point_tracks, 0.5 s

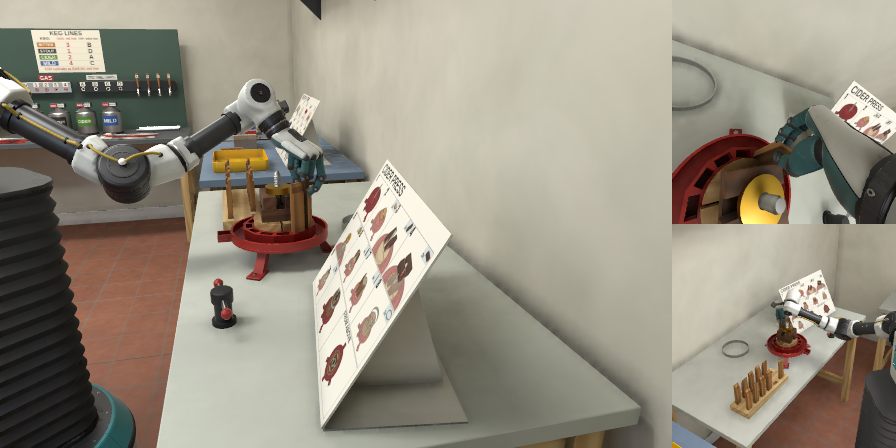R -66 -82 1092, 1 94 33, 95 9 -29, 10, tips 15 34 124, 24 58 125, 6 58 125, -10 43 56, -22 42 51. Base. Camera 454, 0 -94 -33
0: (304.1, 133.9, 1.053)
1: (299.8, 186.6, 1.096)
2: (312.1, 187.4, 1.088)
3: (0.015, 0.034, 0.124)
4: (0.024, 0.058, 0.125)
5: (0.006, 0.058, 0.125)
6: (-0.010, 0.043, 0.056)
7: (-0.022, 0.042, 0.051)
base: (0.000, 0.000, 0.000)

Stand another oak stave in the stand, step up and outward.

0: (304.2, 124.6, 1.046)
1: (298.6, 177.9, 1.091)
2: (313.5, 178.8, 1.081)
3: (0.015, 0.030, 0.124)
4: (0.023, 0.062, 0.125)
5: (0.006, 0.062, 0.125)
6: (-0.011, 0.042, 0.056)
